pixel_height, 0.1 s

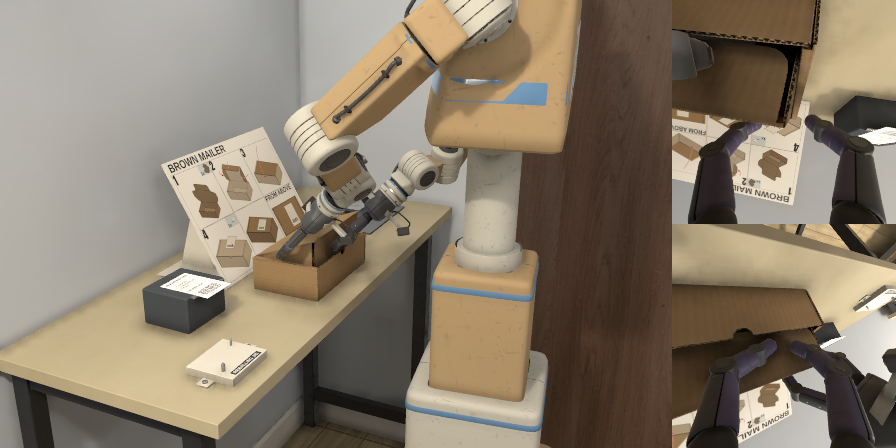R -1 565 1467, -74 65 -17, -10 -35 -93, 15, tips 0 -17 146, 0 15 147. L -100 554 1441, -56 71 42, -41 20 -89, 50, tips 0 33 146, 0 -34 147. Base. Camera 666, 0 33 94, 100 0 0

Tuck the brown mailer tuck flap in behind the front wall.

R337247093500500500502t500497501i500500500 L289245108494504505485t500500500i500506499 B500500500
